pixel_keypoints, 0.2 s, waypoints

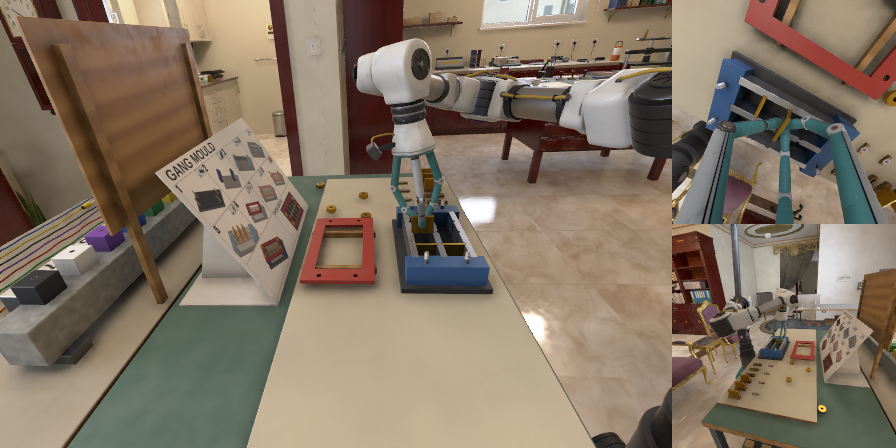R 175 -7 682, 21 88 42, 12 -45 88, 1, tips 0 -9 199, 4 4 198, -4 4 199. Base. Camera 417, -6 -88 -47

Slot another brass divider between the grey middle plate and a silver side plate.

R577411502584500494582489509t500516494i483488491m518488490
